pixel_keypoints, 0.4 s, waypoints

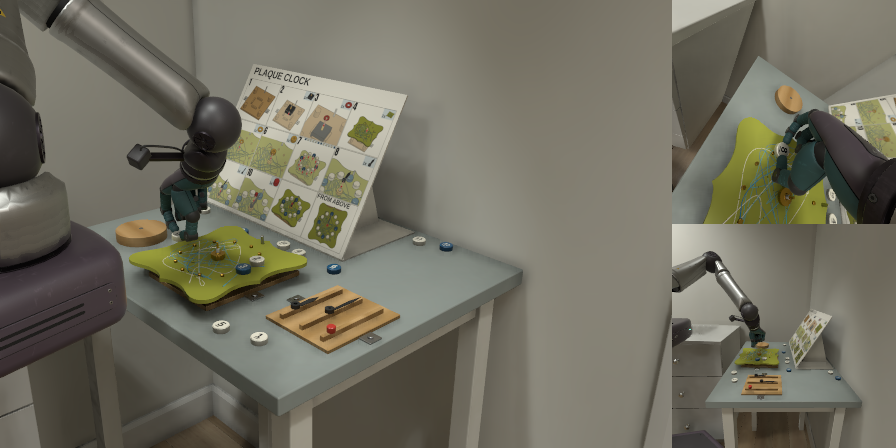R -247 23 1146, -1 93 37, -56 -31 77, 9, tips 17 30 107, 19 63 108, 7 45 63, -10 43 56, -22 42 51. Base. Camera 507, 2 -93 -37

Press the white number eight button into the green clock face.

R340413500347523504342517498t502514493i501486492m500500500r500499501l501499501 B500500500
